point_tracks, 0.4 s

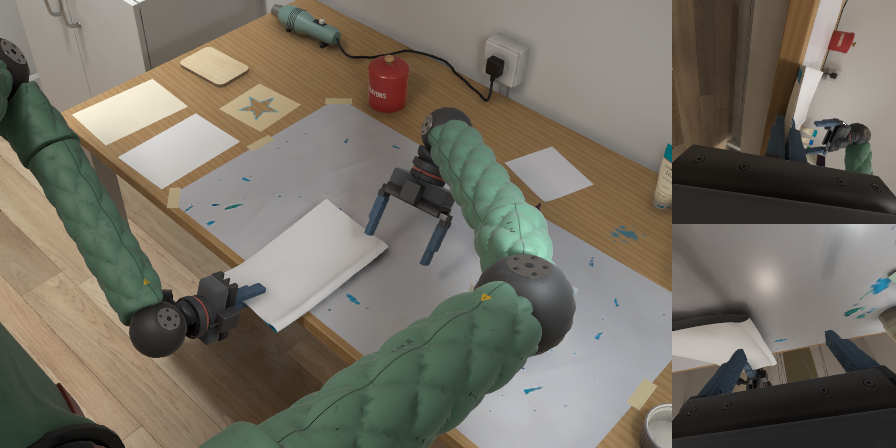R 109 34 1406, -38 90 19, 77 42 -48, 110. L -139 119 1407, 67 -22 71, 24 -84 -48, 2. Camera 1070, 0 -72 -70
0: (425.2, 179.5, 1.384)
1: (368.2, 226.4, 1.438)
2: (428.0, 258.8, 1.375)
10: (201.5, 311.8, 1.322)
11: (256.9, 286.3, 1.401)
12: (254.5, 296.4, 1.412)

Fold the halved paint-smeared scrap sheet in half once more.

0: (433.3, 197.5, 1.420)
1: (376.5, 241.3, 1.474)
2: (431.7, 274.8, 1.403)
10: (201.6, 311.9, 1.322)
11: (256.8, 286.9, 1.402)
12: (254.6, 296.1, 1.412)
